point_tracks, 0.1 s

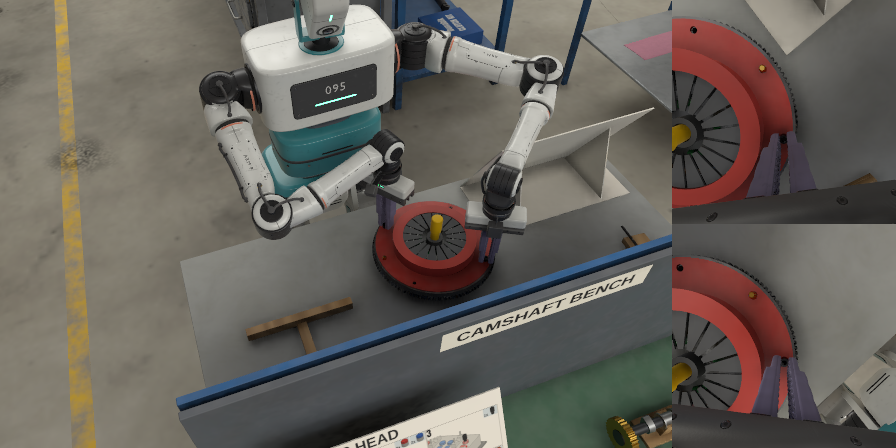R 129 -6 1502, 5 65 76, -80 -43 42, 11. L 364 78 1412, 5 65 76, 98 11 -17, 11. Base. Camera 1203, -5 -65 -75
0: (385.5, 188.3, 1.411)
1: (389.9, 223.2, 1.496)
2: (380.0, 218.1, 1.509)
10: (492.8, 223.0, 1.322)
11: (491.8, 256.1, 1.410)
12: (478.9, 254.6, 1.415)
base: (0.000, 0.000, 0.000)

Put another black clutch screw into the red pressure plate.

0: (385.1, 187.8, 1.410)
1: (391.3, 223.7, 1.492)
2: (377.9, 216.8, 1.510)
10: (493.2, 222.4, 1.320)
11: (494.1, 256.0, 1.407)
12: (476.5, 253.9, 1.414)
